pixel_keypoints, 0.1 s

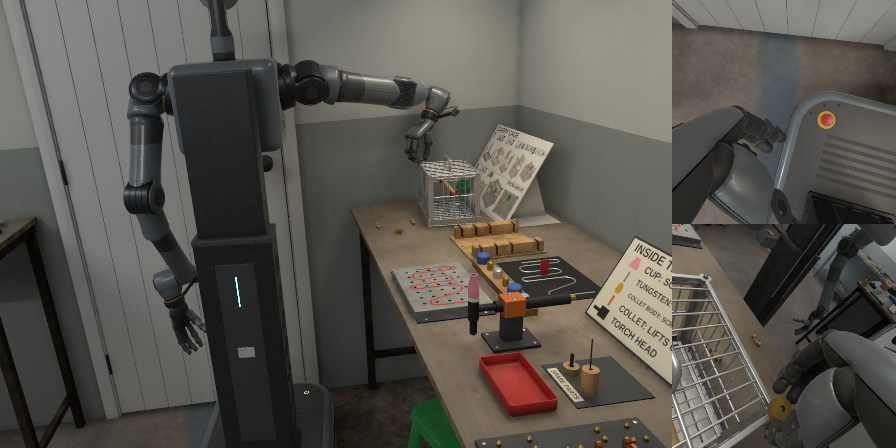R 301 -237 1945, 7 94 32, -85 23 -48, 26, tips 15 25 124, 25 68 125, 6 68 125, -13 40 63. L -443 373 1792, 69 70 -18, 41 -59 -70, 96, tips 17 13 122, 29 -106 123, 6 -107 125, -18 -107 121. Base. Camera 1440, -7 -94 -32

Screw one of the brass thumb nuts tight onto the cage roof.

R582349501587398500579401502t501506500i500495500m500495500r500500503 L342628500m500500500 B500500500
